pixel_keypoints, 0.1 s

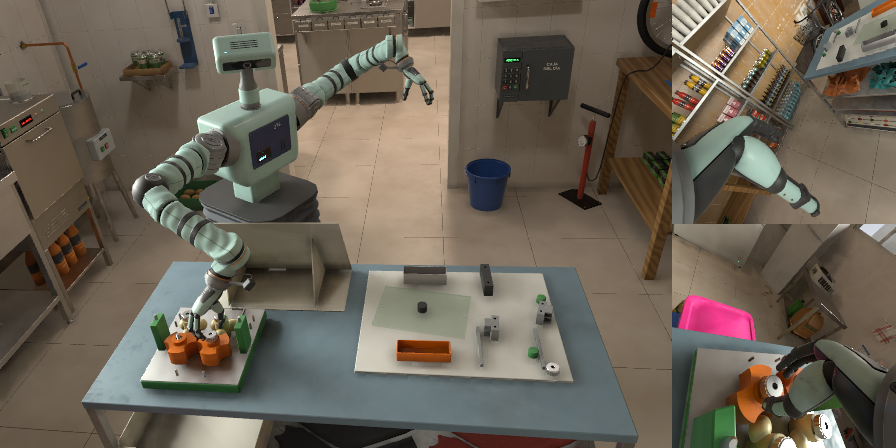R -302 255 1315, 9 84 53, -80 38 -46, 37, tips 12 15 105, 20 64 106, 6 64 105. L 286 -440 1935, 9 85 52, -78 -27 56, 81, tips 13 10 103, 18 -89 104, 3 -89 105. Base. Camera 1003, -9 -85 -53

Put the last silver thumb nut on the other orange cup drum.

R369582487391632490368651485t501500500i500500499m499500500 L579264500t500500500 B500500500
